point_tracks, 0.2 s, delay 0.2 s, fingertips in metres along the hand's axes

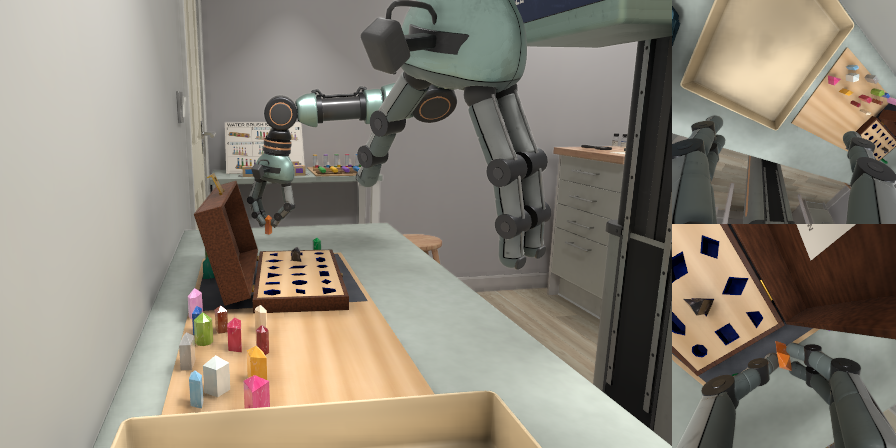R -147 -10 1204, -14 96 26, -93 -22 31, 7, tips 0 -13 145, 12 11 146, -12 12 146. L 75 -17 402, -4 89 46, -64 -38 67, 126, tips 0 75 145, 12 -74 147, -12 -74 147. Base. Camera 348, 0 -98 -21
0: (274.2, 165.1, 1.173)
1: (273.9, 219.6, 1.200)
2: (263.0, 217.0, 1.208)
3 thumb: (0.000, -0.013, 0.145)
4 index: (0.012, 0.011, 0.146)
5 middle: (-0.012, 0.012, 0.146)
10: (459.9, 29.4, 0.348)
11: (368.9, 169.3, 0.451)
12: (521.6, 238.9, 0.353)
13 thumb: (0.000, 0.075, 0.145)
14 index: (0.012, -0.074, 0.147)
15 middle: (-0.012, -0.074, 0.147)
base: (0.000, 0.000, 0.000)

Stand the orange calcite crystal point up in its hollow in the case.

0: (282.7, 167.9, 1.094)
1: (280.5, 226.0, 1.122)
2: (271.4, 224.1, 1.125)
3 thumb: (0.000, -0.004, 0.141)
4 index: (0.012, 0.004, 0.144)
5 middle: (-0.012, 0.008, 0.144)
10: (459.7, 29.5, 0.347)
11: (368.6, 169.5, 0.451)
12: (521.3, 239.2, 0.353)
